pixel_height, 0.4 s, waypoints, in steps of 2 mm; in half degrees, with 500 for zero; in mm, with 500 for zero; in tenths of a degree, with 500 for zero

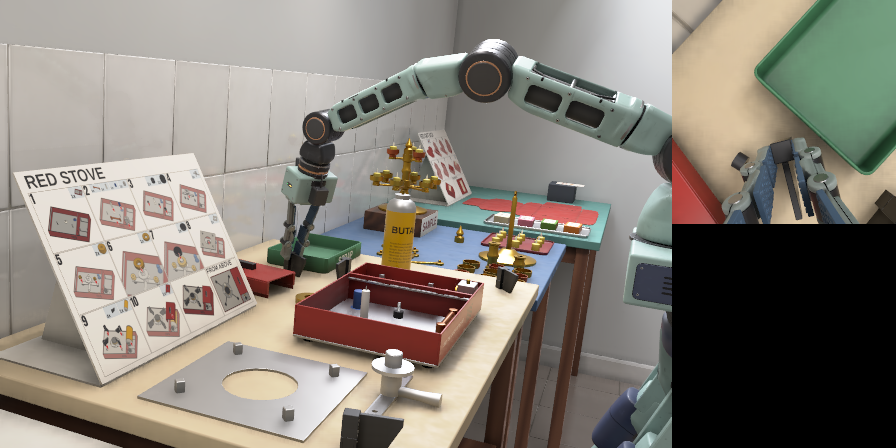R -64 361 1517, -17 96 22, 82 1 57, 18. Base. Camera 1236, 2 19 98, 100 -8 0

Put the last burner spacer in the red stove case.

R292244442500500500490 B500500500
